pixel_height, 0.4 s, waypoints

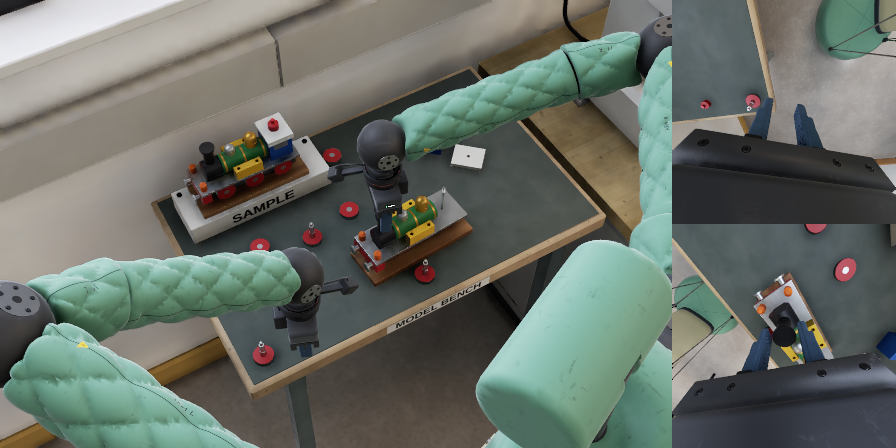R 33 1401 1027, 1 100 0, -22 0 98, 37. L -109 1380 752, 0 100 0, 12 1 -99, 31. Base. Camera 1552, -3 81 59, 100 4 0

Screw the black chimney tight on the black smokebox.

R382217149500535500482 L304340172 B500500500
